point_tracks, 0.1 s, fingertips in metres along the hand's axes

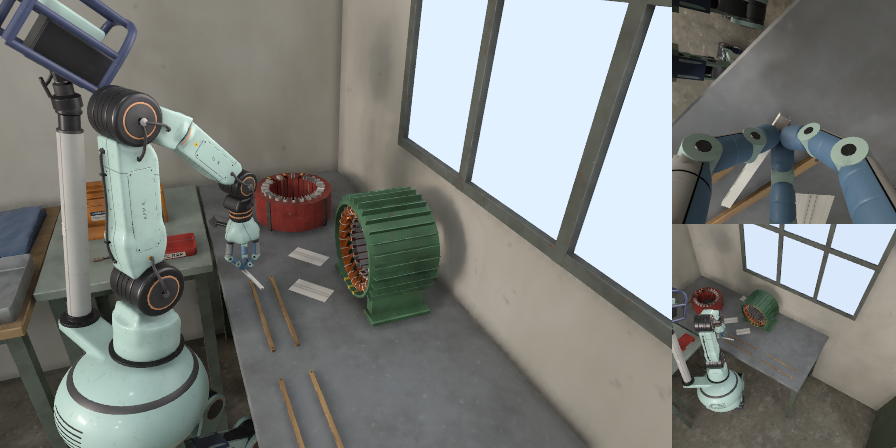R -254 112 1299, -2 87 50, 78 -30 55, 0, tips 0 -13 145, 7 2 146, -4 1 147. Base. Camera 810, 2 -87 -50
0: (241.0, 226.0, 1.239)
1: (241.2, 264.2, 1.293)
2: (247.6, 261.7, 1.305)
3 thumb: (0.000, -0.013, 0.145)
4 index: (0.007, 0.002, 0.146)
5 middle: (-0.004, 0.001, 0.147)
base: (0.000, 0.000, 0.000)

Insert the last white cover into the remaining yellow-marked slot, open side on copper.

0: (247.5, 227.7, 1.224)
1: (247.7, 265.6, 1.282)
2: (253.3, 262.5, 1.294)
3 thumb: (0.000, -0.008, 0.143)
4 index: (-0.003, -0.001, 0.140)
5 middle: (0.007, -0.005, 0.139)
